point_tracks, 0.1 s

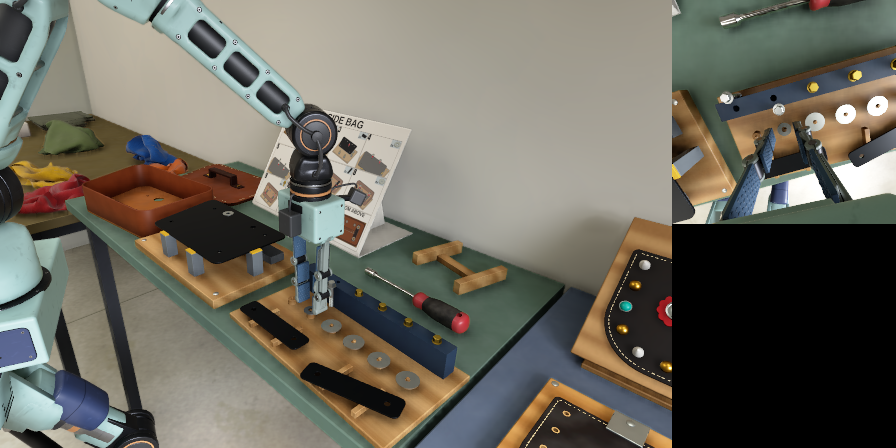R -42 120 759, -2 91 41, 67 32 -67, 34. Base. Camera 477, 2 -91 -41
0: (309.8, 229.9, 0.709)
1: (300.1, 287.3, 0.777)
2: (320.1, 300.9, 0.741)
base: (0.000, 0.000, 0.000)

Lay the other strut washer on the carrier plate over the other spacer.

0: (309.9, 235.5, 0.713)
1: (300.3, 292.1, 0.781)
2: (320.2, 305.9, 0.745)
